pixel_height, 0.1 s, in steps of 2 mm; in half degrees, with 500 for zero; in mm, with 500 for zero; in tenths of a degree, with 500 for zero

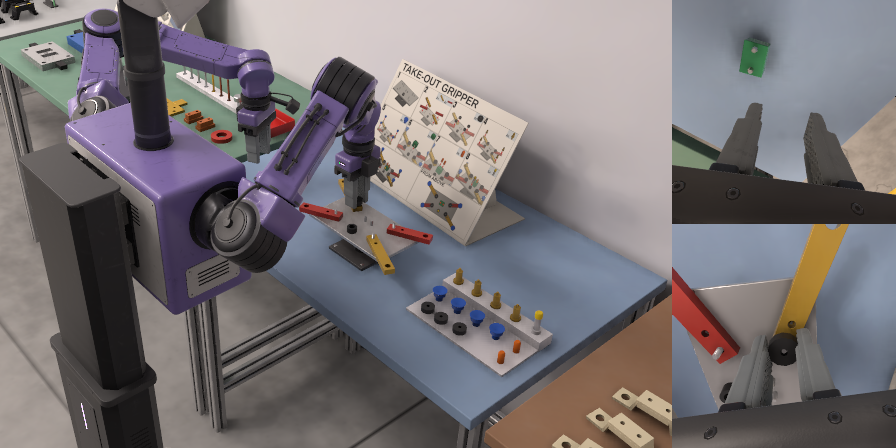R 58 993 1571, 0 100 0, 71 0 71, 25. L -169 967 1727, 1 100 0, -41 0 -91, 40. Base. Camera 1938, 1 56 83, 100 -1 0

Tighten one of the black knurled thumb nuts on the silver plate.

R356198472500501500513 L258152485 B500500500
